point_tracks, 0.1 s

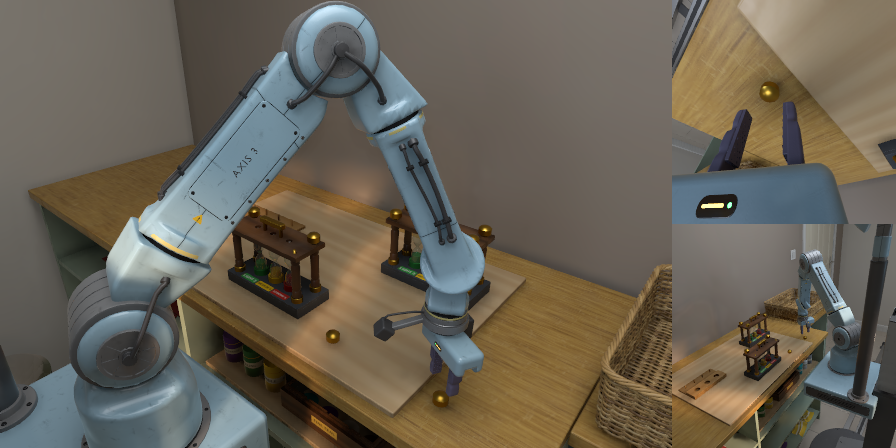R 160 225 783, -1 89 45, -33 -43 84, 38. Base. Camera 614, -1 -89 -45
0: (445.1, 304.3, 0.728)
1: (446.6, 379.7, 0.758)
2: (427.8, 354.7, 0.807)
base: (0.000, 0.000, 0.000)

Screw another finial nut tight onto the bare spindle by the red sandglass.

0: (444.8, 306.4, 0.729)
1: (446.2, 381.7, 0.759)
2: (427.6, 356.6, 0.808)
